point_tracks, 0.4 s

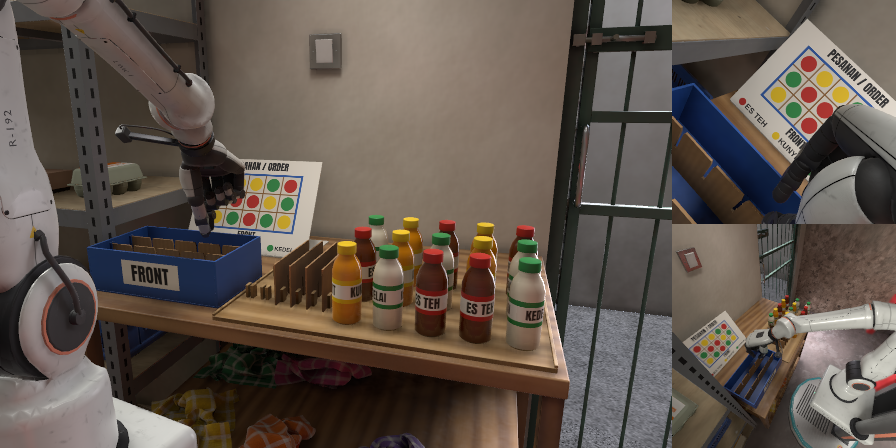R -266 1 1018, 1 95 32, 5 -32 95, 2, tips 21 49 177, 22 83 178, 9 62 105, -14 57 93, -31 55 85. Camera 379, 0 -97 -25
0: (200.9, 166.3, 0.979)
1: (204.9, 225.1, 1.007)
2: (208.0, 221.6, 1.028)
3: (0.021, 0.049, 0.177)
4: (0.022, 0.083, 0.178)
5: (0.009, 0.062, 0.105)
6: (-0.014, 0.057, 0.093)
7: (-0.031, 0.055, 0.085)

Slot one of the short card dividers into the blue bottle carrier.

0: (217.8, 165.8, 0.969)
1: (221.4, 225.4, 0.996)
2: (221.5, 222.1, 1.016)
4: (0.022, 0.084, 0.178)
5: (0.008, 0.062, 0.105)
6: (-0.014, 0.057, 0.094)
7: (-0.030, 0.055, 0.085)
